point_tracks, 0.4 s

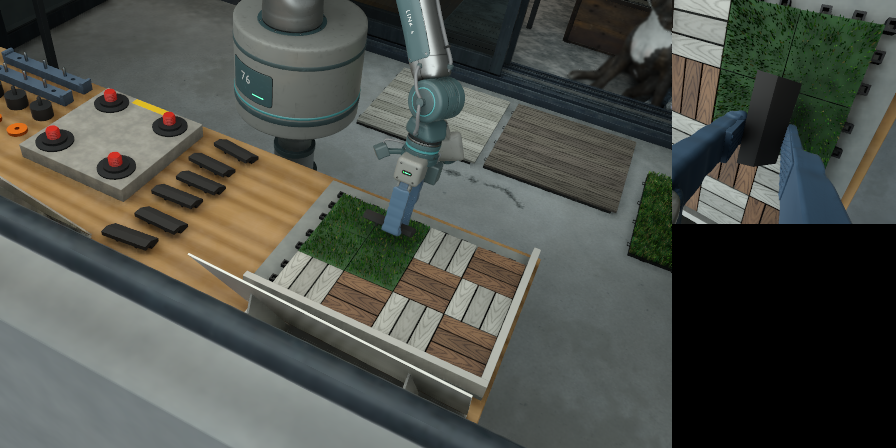R 125 -9 1246, -20 84 51, 42 -39 82, 42. Base. Camera 919, 8 -72 -68
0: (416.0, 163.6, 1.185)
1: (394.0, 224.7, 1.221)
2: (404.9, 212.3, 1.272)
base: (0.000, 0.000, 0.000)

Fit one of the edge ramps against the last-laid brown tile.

0: (481.0, 164.8, 1.218)
1: (458.1, 224.2, 1.250)
2: (464.5, 215.4, 1.294)
